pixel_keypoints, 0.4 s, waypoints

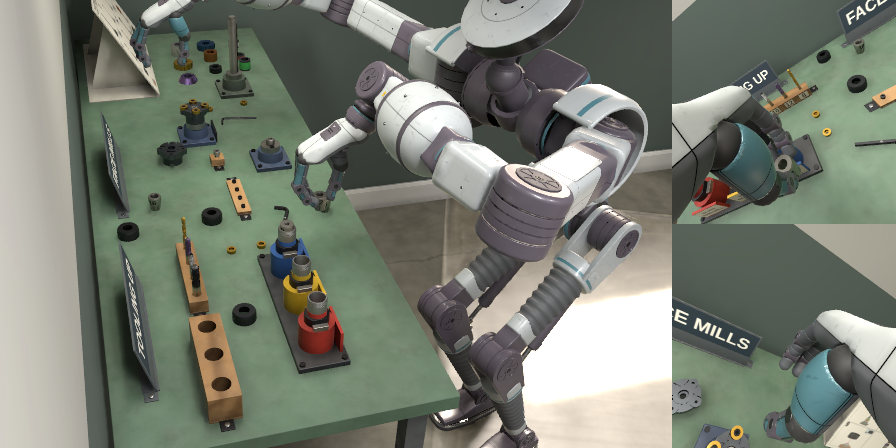R -421 -404 1982, -5 82 56, -99 3 -13, 62, tips 22 17 153, 30 99 155, 6 100 154. L -32 -61 1624, -3 82 57, 93 -18 31, 18, tips 21 -37 153, 34 -75 155, 9 -75 155. Camera 1851, 4 -82 -57

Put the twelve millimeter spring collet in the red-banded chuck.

R325182500347253500309253500t500499500i500500500m500501500 L485428411489508414477513415t502484496i498508498m500507497
